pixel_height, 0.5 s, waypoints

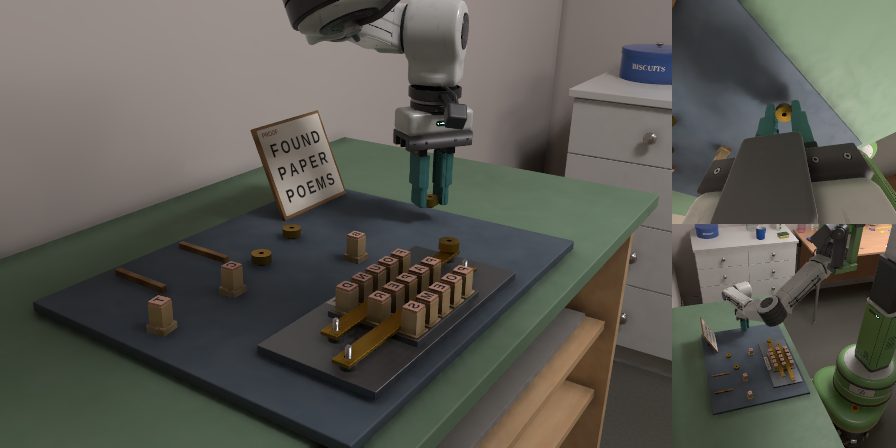R 131 334 973, 0 100 0, 93 0 35, 22. Base. Camera 385, 0 36 93, 100 0 0

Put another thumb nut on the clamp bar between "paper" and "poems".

R447208073500380499478 B500500500
